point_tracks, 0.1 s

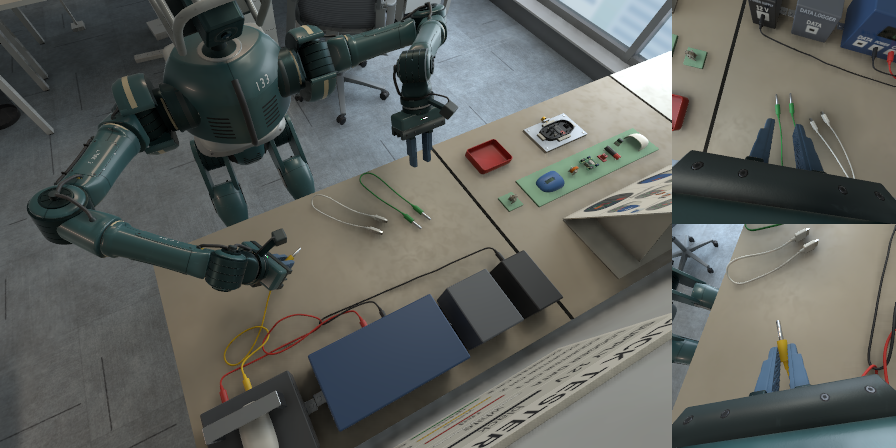R -117 88 792, 36 4 93, 78 54 -32, 12. L 200 -155 811, 20 78 60, -90 39 -21, 27. Base. Camera 813, 0 -49 -87
0: (254.7, 264.8, 0.680)
1: (279.4, 257.0, 0.797)
2: (289.5, 265.0, 0.787)
10: (416.5, 108.4, 0.740)
11: (410.8, 161.1, 0.806)
12: (427.4, 154.4, 0.816)
base: (0.000, 0.000, 0.000)

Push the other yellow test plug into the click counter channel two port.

0: (256.8, 264.7, 0.674)
1: (289.7, 263.3, 0.783)
2: (294.2, 269.9, 0.775)
10: (416.6, 108.3, 0.740)
11: (410.9, 161.1, 0.807)
12: (427.5, 154.3, 0.817)
